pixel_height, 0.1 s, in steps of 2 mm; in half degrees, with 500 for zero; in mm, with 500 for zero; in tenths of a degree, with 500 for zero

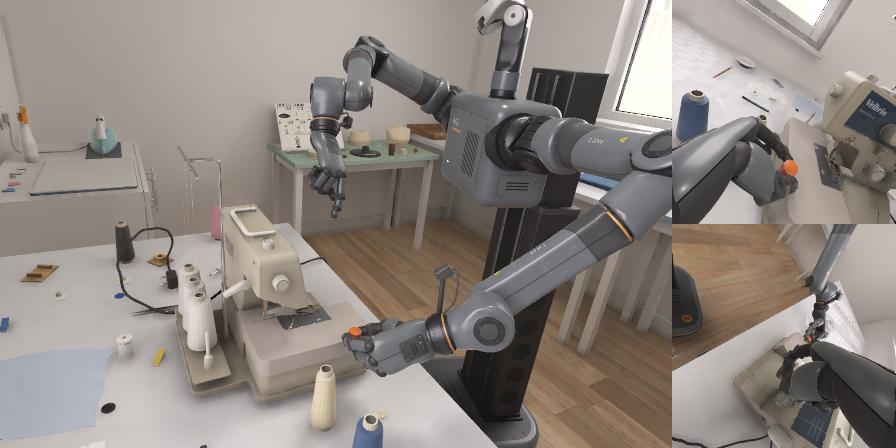R -25 312 910, -42 91 6, 53 30 -80, 0, tips 35 77 95, 30 110 121, 6 40 65, -13 38 60. L 63 463 612, -55 45 71, 71 -20 68, 7, tips 17 -29 123, 25 -60 125, 6 -45 64, -14 -42 56. Base. Camera 1312, 2 38 92, 100 -6 0

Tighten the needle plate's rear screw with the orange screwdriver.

R315195500t500500500i500499500m500500500r500500500 L355335425500500500493t505477492i498522490m500500500r500501501
